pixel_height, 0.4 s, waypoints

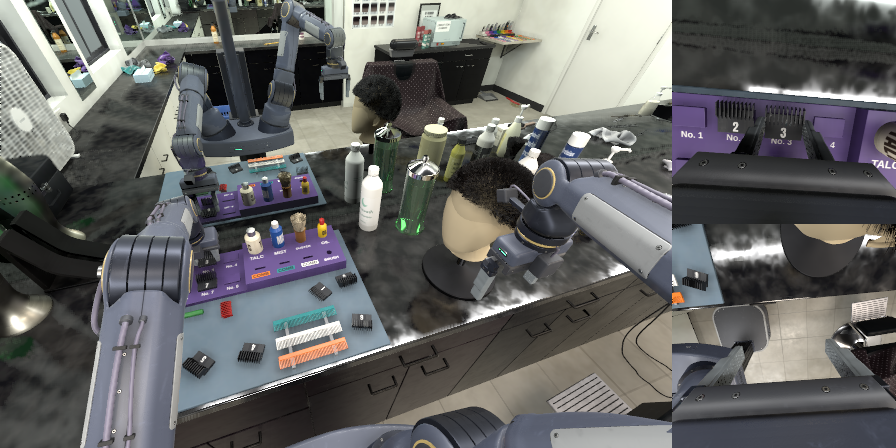R 316 439 314, 0 100 0, 96 0 29, 110. L -381 636 544, -7 97 21, 96 0 30, 49. Base. Camera 682, 0 67 74, 100 0 0

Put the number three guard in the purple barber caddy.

R504283244 L206260038500500500495 B500500500
